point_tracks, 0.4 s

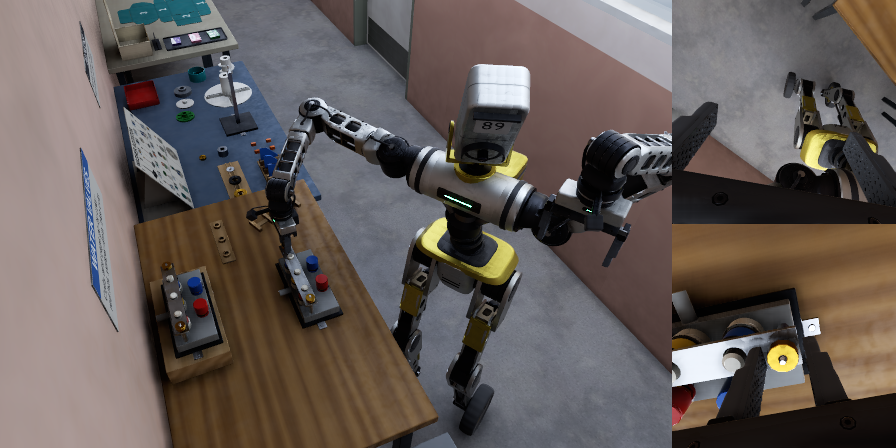R -152 59 1570, 2 72 69, -39 -63 67, 33. L 442 39 970, 3 72 70, -80 -40 44, 110. Base. Camera 2097, -3 -72 -70
0: (280.7, 213.4, 1.487)
1: (287.3, 248.6, 1.552)
2: (281.5, 236.9, 1.588)
10: (594.2, 195.5, 0.887)
11: (539.2, 230.0, 0.999)
12: (609.7, 259.3, 0.942)
base: (0.000, 0.000, 0.000)

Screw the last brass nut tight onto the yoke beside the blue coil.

0: (280.7, 213.5, 1.486)
1: (286.4, 246.9, 1.557)
2: (282.3, 238.9, 1.582)
